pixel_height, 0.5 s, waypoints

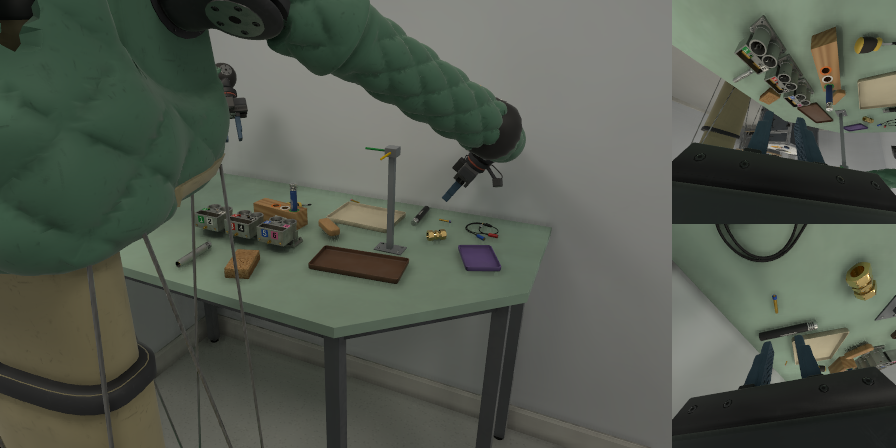R 331 567 1507, -51 83 24, -44 0 -90, 30. L -315 398 1576, 20 75 -62, 95 0 31, 30. Base. Camera 658, -1 40 92, 100 1 0

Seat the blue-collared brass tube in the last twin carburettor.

R451208045502515503500 L232136260 B500500500
